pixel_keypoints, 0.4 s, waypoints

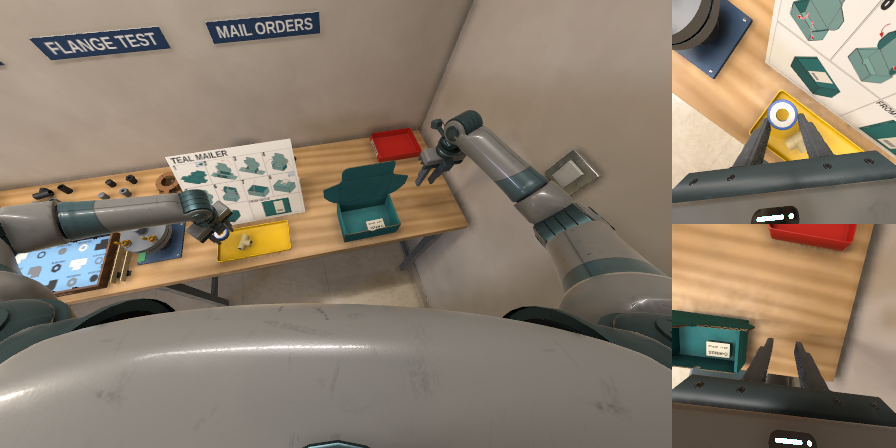R 330 -160 834, -2 36 93, 98 -18 9, 40. L -415 41 829, -17 34 92, 55 -74 38, 51. Base. Head 1 63. Camera 831, 0 -45 -89

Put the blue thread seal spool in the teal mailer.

R601404501 L421486501434495498420509509 B500500500
